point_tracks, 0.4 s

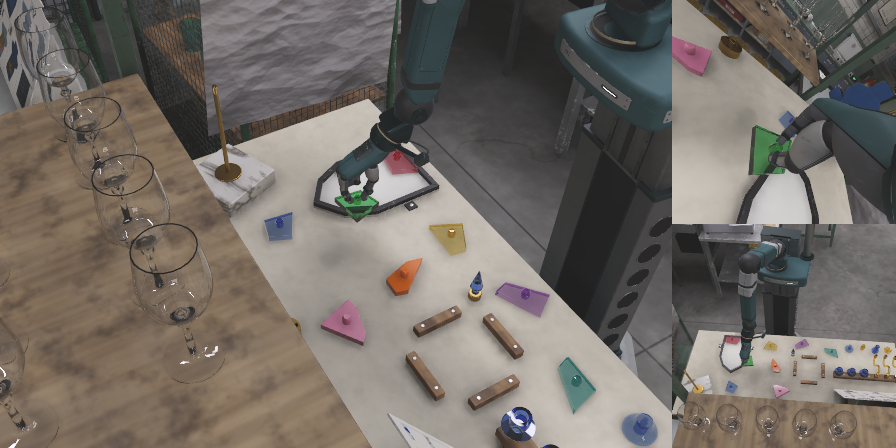R 41 -56 1498, -1 66 76, -96 20 -18, 6, tips 15 30 124, 16 58 125, 7 45 63. Camera 1151, -1 -69 -73
0: (356.6, 153.7, 1.407)
1: (361.0, 194.6, 1.500)
2: (348.9, 197.1, 1.496)
3: (0.015, 0.030, 0.124)
4: (0.016, 0.058, 0.125)
5: (0.007, 0.045, 0.063)

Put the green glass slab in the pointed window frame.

0: (392.9, 128.1, 1.478)
1: (394.5, 169.5, 1.569)
2: (385.3, 170.1, 1.568)
3: (0.016, 0.041, 0.121)
4: (0.018, 0.048, 0.122)
5: (0.007, 0.044, 0.063)
